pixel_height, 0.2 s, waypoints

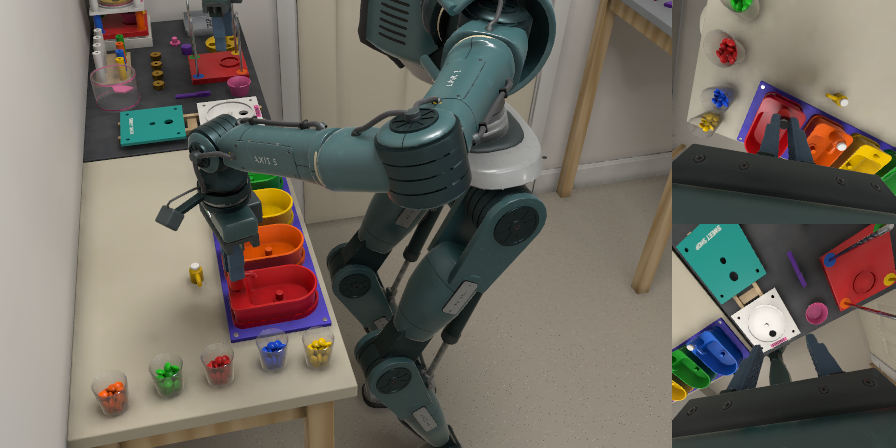R -227 632 1383, 0 100 0, 7 0 100, 60. L -148 706 776, 0 100 0, -46 0 89, 12. Base. Camera 801, 0 63 78, 100 0 0

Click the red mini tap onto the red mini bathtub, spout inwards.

R223036169 L233268091500500500488 B500500500
